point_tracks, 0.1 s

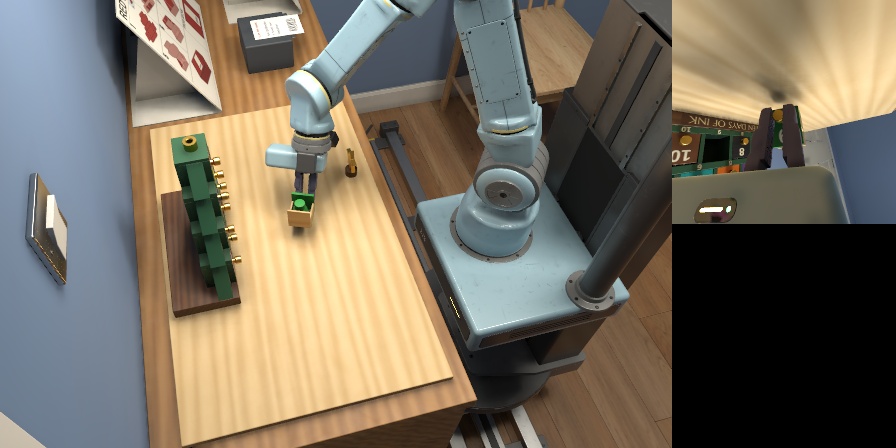R -51 -51 1070, -8 90 42, 98 14 -12, 11. Camera 1678, 0 -61 -79
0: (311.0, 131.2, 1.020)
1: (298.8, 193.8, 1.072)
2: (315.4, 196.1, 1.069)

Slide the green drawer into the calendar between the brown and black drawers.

0: (311.0, 133.0, 1.011)
1: (296.8, 194.8, 1.066)
2: (307.1, 197.6, 1.061)
